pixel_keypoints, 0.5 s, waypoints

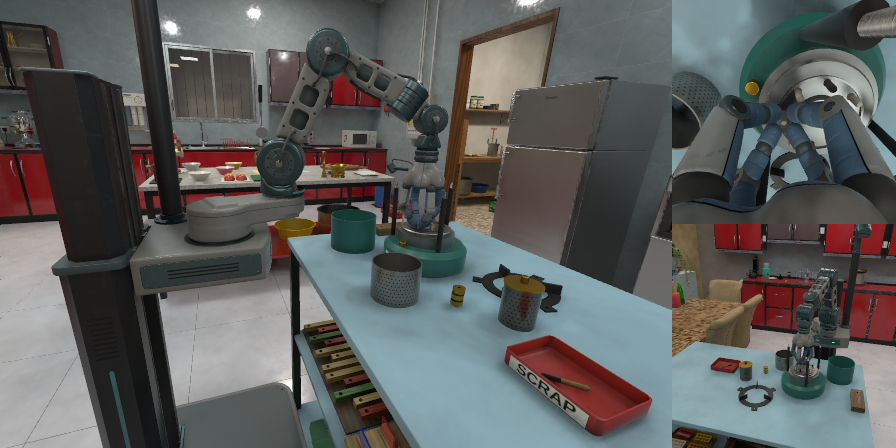R 228 -9 861, -2 96 29, 99 -2 14, 14, tips 0 -17 157, 17 0 157, 0 17 157, -17 0 158. Base. Camera 374, 2 -96 -29

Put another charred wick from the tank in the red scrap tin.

R588415493575482493590482494t500499500i500500500m500500500r500500500 B500500500
